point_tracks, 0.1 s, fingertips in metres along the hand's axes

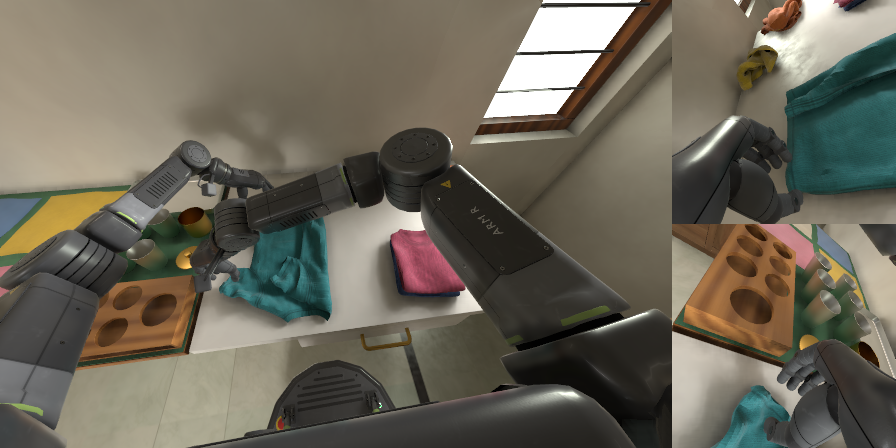R -271 125 540, 3 64 77, -98 -12 13, 40, tips 15 19 124, 21 74 125, 4 74 125, -13 74 122, -28 77 110. L -237 -63 703, 6 62 79, -90 38 -23, 32, tips 15 -23 125, 21 -70 125, 4 -71 125, -12 -71 121, -28 -73 109. Base. Head -8 48. Camera 1381, 1 -64 -77
0: (198.1, 247.1, 0.448)
1: (234.3, 276.9, 0.536)
2: (211.3, 273.2, 0.544)
3 thumb: (0.015, 0.019, 0.124)
4 index: (0.021, 0.074, 0.125)
5 middle: (0.004, 0.074, 0.125)
6 ring: (-0.013, 0.074, 0.122)
7 little: (-0.028, 0.077, 0.110)
10: (245.5, 172.5, 0.609)
11: (251.4, 205.8, 0.697)
12: (267.7, 199.9, 0.710)
13 thumb: (0.015, -0.023, 0.125)
14 index: (0.021, -0.070, 0.125)
15 middle: (0.004, -0.071, 0.125)
16 ring: (-0.012, -0.071, 0.121)
17 little: (-0.028, -0.073, 0.109)
base: (0.000, 0.000, 0.000)
head: (-0.140, 0.837)

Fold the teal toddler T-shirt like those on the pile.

0: (198.2, 249.3, 0.452)
1: (234.1, 278.5, 0.540)
2: (211.3, 274.8, 0.548)
6 ring: (-0.013, 0.075, 0.122)
7 little: (-0.028, 0.076, 0.109)
10: (245.6, 173.8, 0.612)
11: (251.5, 206.8, 0.701)
12: (267.7, 200.9, 0.713)
13 thumb: (0.015, -0.022, 0.124)
17 little: (-0.028, -0.074, 0.109)
